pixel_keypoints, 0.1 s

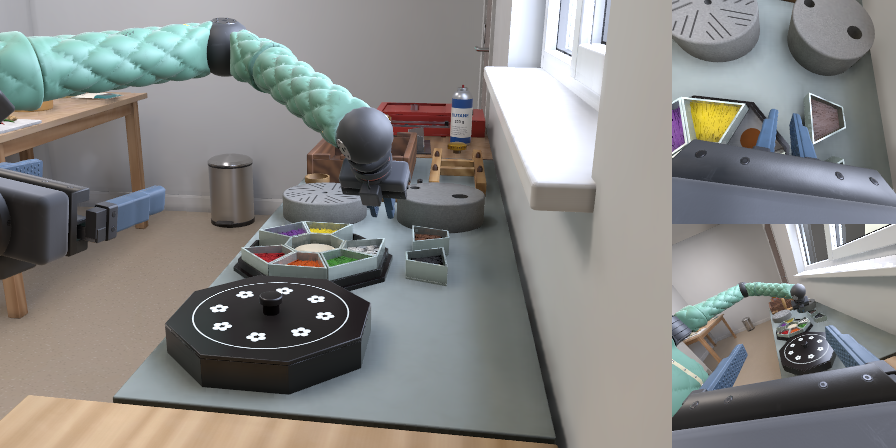R -206 -31 578, 31 -22 93, 94 21 -26, 110. L 84 -25 1251, 19 54 82, 96 9 -28, 18. Camera 437, 0 -95 -30

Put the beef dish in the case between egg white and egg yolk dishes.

R144488500189421500321465500 L564419500576481501555480498
